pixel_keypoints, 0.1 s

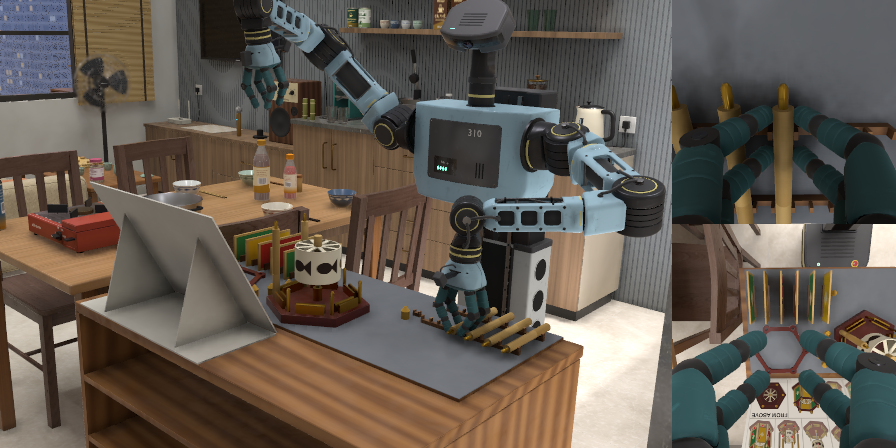R -160 -285 1744, 10 92 37, 73 19 -66, 24, tips 19 -20 131, 19 20 131, -19 20 131, -19 -20 131. L 243 197 1470, -2 97 26, -72 -19 67, 13, tips 19 14 132, 19 -15 132, -19 -15 132, -19 14 131. Base. Camera 590, 2 -97 -25

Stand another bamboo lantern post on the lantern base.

R423238500i500500500m500500500r500501500 L626550497618636494627640499t500493496i500513494m500512494r500490495 B500500500
